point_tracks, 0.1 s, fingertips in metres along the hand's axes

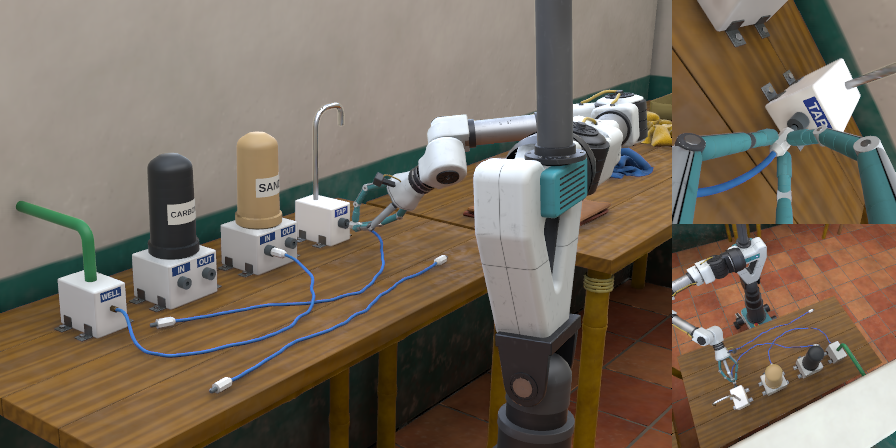R 51 -1 2249, -60 43 68, 33 -64 69, 13, tips 0 -13 198, 8 5 197, -13 8 198. Camera 758, 0 -95 -31
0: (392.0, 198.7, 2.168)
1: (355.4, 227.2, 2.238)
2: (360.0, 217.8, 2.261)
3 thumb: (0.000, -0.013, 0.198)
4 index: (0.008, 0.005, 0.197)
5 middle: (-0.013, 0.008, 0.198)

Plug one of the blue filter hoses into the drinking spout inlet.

0: (388.6, 198.2, 2.174)
1: (353.1, 224.7, 2.248)
2: (355.9, 219.0, 2.262)
3 thumb: (-0.001, 0.001, 0.193)
4 index: (0.000, -0.001, 0.194)
5 middle: (0.002, -0.008, 0.190)
